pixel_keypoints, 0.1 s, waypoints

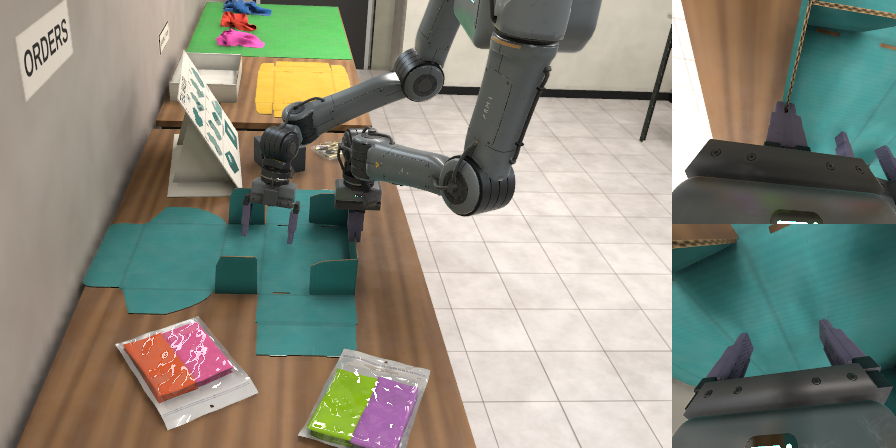R -155 22 1629, -15 95 27, 99 17 -3, 94. L 40 23 1546, -6 87 49, -100 -3 -6, 3. Base. Camera 863, 5 -87 -49

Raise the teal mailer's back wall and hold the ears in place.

R426428509393491516441509514 L521445503514519503522519502 B500500501
